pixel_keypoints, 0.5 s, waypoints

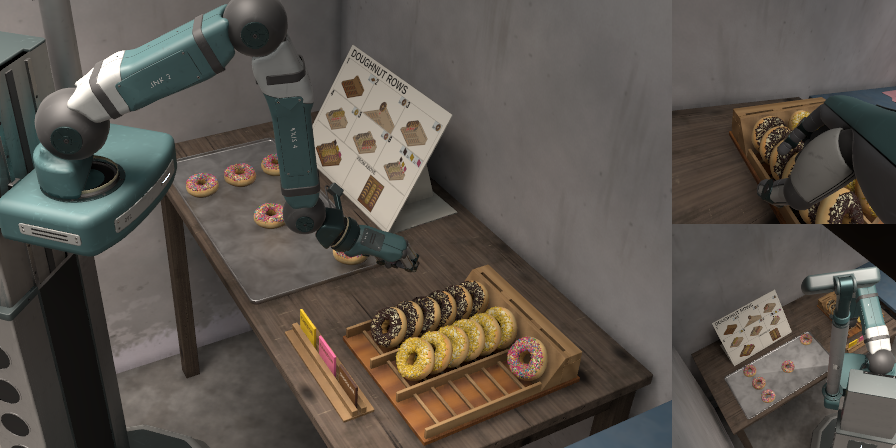R 121 78 1643, 35 47 81, 89 11 -45, 21, tips 15 22 124, 15 72 126, 7 43 74. Base. Camera 1903, 1 -82 -57

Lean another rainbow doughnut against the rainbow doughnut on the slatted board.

R485445577485500567501497578t500500500i500500500m500500500 B500500500
